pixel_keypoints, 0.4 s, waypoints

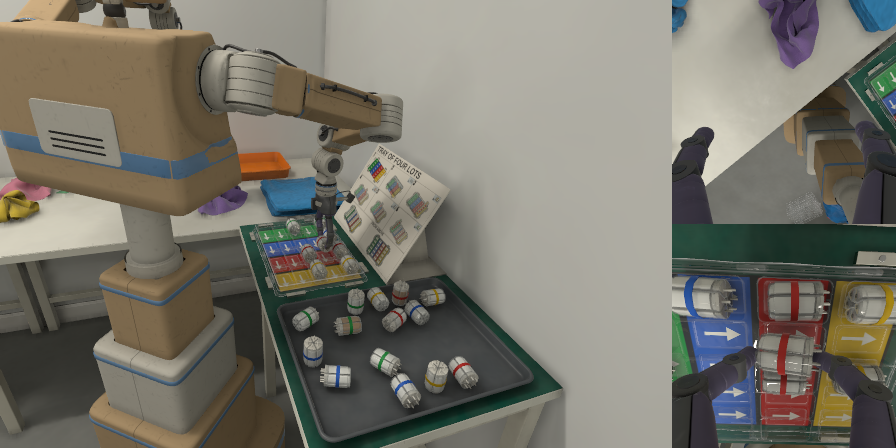R -35 45 1175, -5 89 45, 34 44 -83, 46, tips 0 -31 146, 0 31 146. L -500 -373 1251, -5 89 45, 94 19 -28, 126, tips 0 75 146, 0 -74 147. Base. Camera 634, 5 -89 -45

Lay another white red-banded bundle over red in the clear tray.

R488474506484523501490536512t500510498i500485497 L334259500359324500320316500 B500500500
